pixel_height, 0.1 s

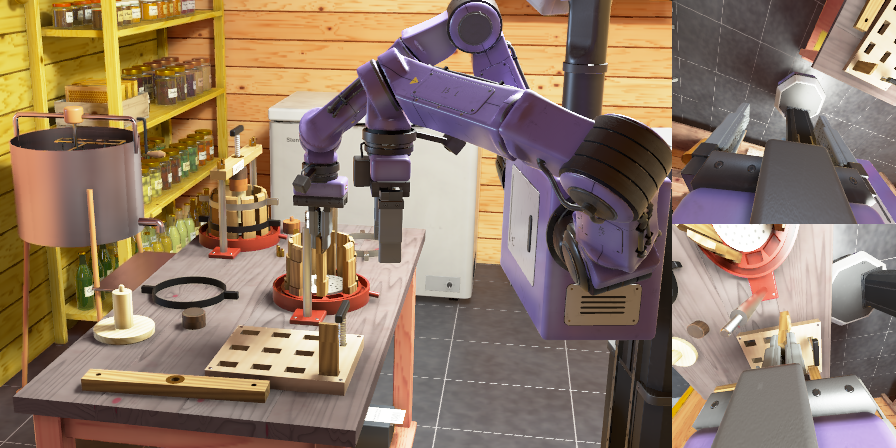R -27 525 1653, 0 100 0, 98 0 -20, 10. L 69 371 1169, 0 100 0, -1 0 100, 94. Base. Camera 712, 0 28 96, 100 0 0

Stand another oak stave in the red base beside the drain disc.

R328231182501563499490 L386240341 B500500500
